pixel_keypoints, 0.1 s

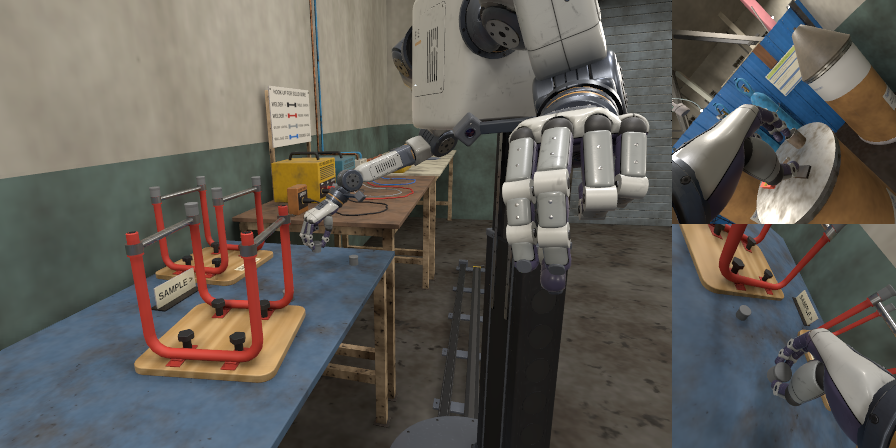R -60 62 1262, -8 96 28, -88 6 -47, 22, tips 15 27 124, 24 64 126, 7 64 125, -10 42 56, -22 42 52. L 138 25 268, -16 94 -31, 53 34 77, 40, tips 15 -19 124, 23 -74 126, 6 -75 125, -10 -40 66, -21 -39 60. Base. Camera 1201, -4 -97 -25

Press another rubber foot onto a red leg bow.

R480458464475516464467515468t501508498i499496499m499496498r500501500l500500500 L709323499716573505702534492t500500500i500500500m500500500r500500500l500500500 B500500500
